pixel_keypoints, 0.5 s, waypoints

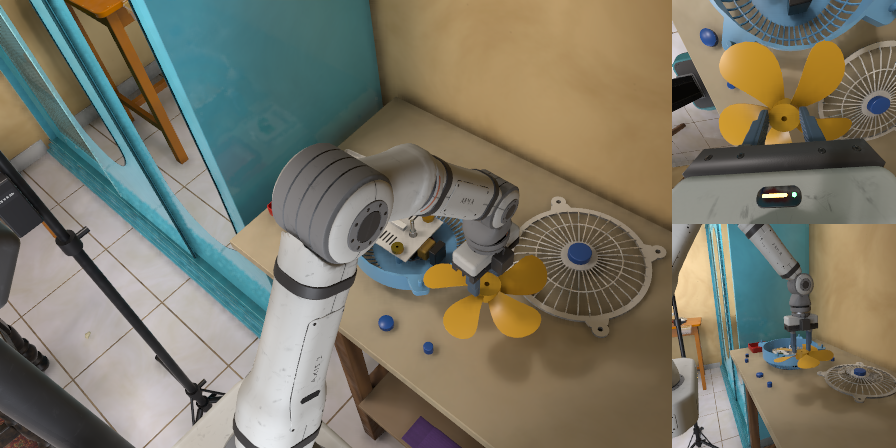R 258 96 1096, 16 59 79, 75 -60 30, 44. Camera 1095, -16 -61 -78

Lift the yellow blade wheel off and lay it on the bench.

R704600431681657449714656424
